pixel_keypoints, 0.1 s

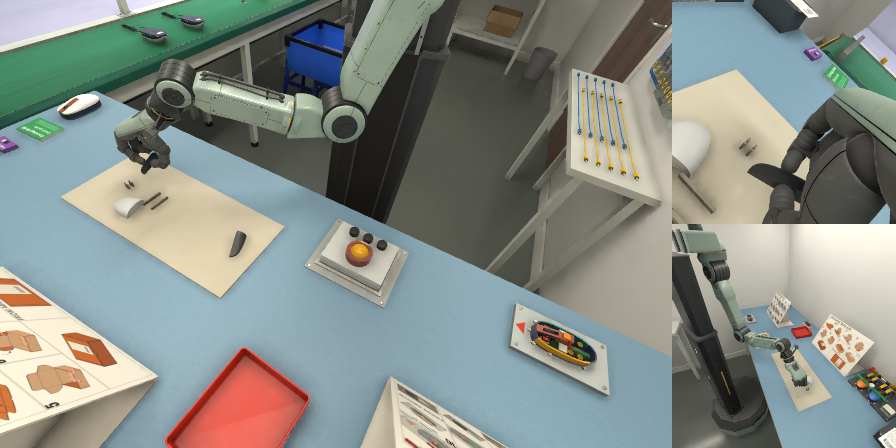R -468 -148 789, -13 64 75, -96 -26 6, 6, tips 22 38 128, 24 72 131, 8 54 78, -14 51 69. Base. Camera 621, 11 -64 -76

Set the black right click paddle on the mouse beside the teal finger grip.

R303353493322417494315416489t501503499i501496498m500500500r500500500 B500500500
